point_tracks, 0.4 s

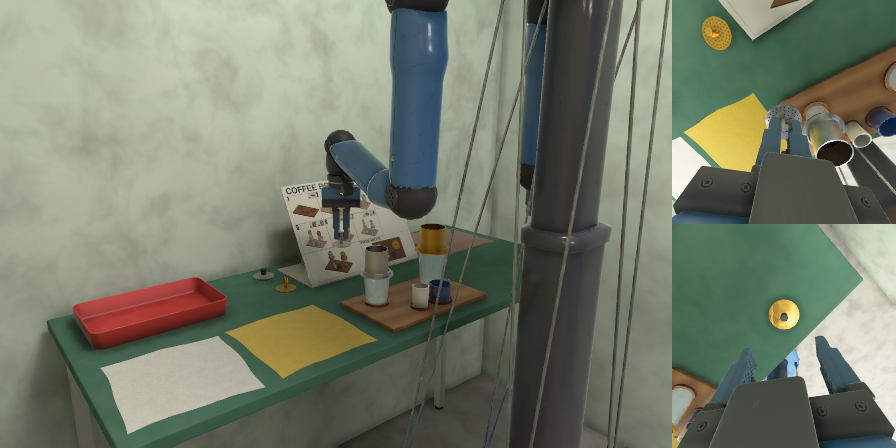R 620 -39 1588, 1 97 26, 100 0 -5, 76. L 14 25 1350, 1 97 25, 100 0 -3, 13. Base. Camera 552, -1 -97 -26
0: (546.7, 170.0, 1.557)
1: (526.8, 210.1, 1.590)
2: (559.6, 209.9, 1.586)
10: (340.1, 186.1, 1.320)
11: (346.8, 232.7, 1.350)
12: (333.8, 232.8, 1.351)
base: (0.000, 0.000, 0.000)

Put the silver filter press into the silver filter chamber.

0: (546.8, 170.0, 1.557)
1: (526.9, 210.0, 1.590)
2: (559.7, 209.9, 1.585)
10: (364.0, 181.2, 1.285)
11: (369.8, 229.1, 1.316)
12: (357.9, 229.3, 1.315)
